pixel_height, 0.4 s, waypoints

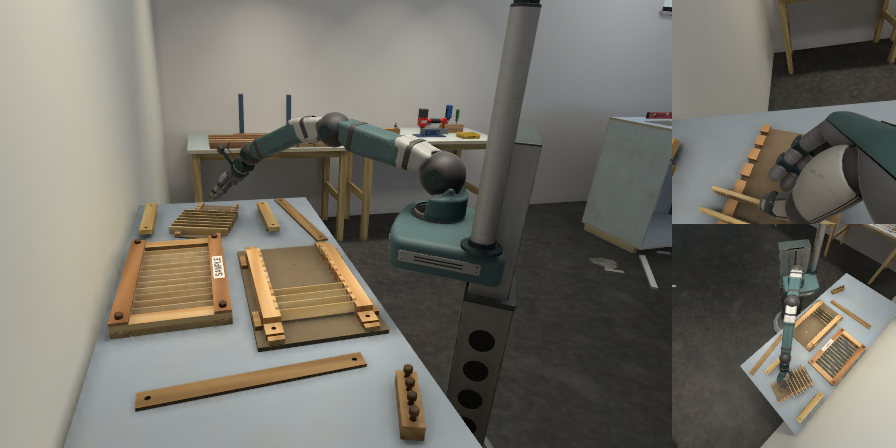R -417 524 1540, -68 69 -23, 0 32 95, 13, tips 15 33 125, 21 61 125, 4 60 125. Base. Camera 617, 2 37 93, 100 -5 0

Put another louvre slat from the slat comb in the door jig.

R212211027500499500500t500500500i500500500m500501500 B500500500
